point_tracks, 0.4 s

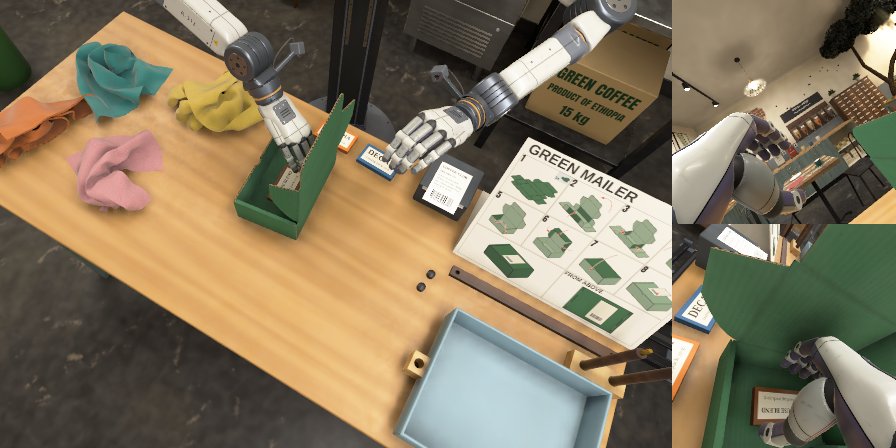R -88 -167 943, -4 43 90, 68 67 -29, 73, tips 15 3 124, 21 91 125, 4 91 125, -12 91 122, -27 93 108. L 101 -105 713, -68 70 20, 34 7 94, 52, tips 15 -13 125, 21 -80 126, 4 -80 125, -12 -81 122, -27 -83 109. Base. Camera 884, 7 -43 -90
0: (292.9, 111.7, 0.835)
1: (282.0, 135.0, 0.956)
2: (309.4, 161.0, 0.930)
3: (0.015, 0.003, 0.124)
4: (0.021, 0.091, 0.125)
5: (0.004, 0.091, 0.125)
6: (-0.012, 0.091, 0.122)
7: (-0.027, 0.093, 0.108)
10: (448.0, 106.3, 0.689)
11: (399.6, 164.8, 0.747)
12: (390.5, 156.1, 0.679)
13: (0.015, -0.013, 0.125)
14: (0.021, -0.080, 0.126)
15: (0.004, -0.080, 0.125)
16: (-0.012, -0.081, 0.122)
17: (-0.027, -0.083, 0.109)
base: (0.000, 0.000, 0.000)

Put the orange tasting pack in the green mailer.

0: (300.7, 81.3, 0.819)
1: (296.3, 106.7, 0.946)
2: (313.2, 137.7, 0.909)
3: (0.015, 0.002, 0.124)
10: (447.9, 106.4, 0.689)
11: (399.6, 164.9, 0.747)
12: (390.5, 156.2, 0.680)
15: (0.004, -0.080, 0.126)
16: (-0.012, -0.080, 0.122)
17: (-0.028, -0.082, 0.109)
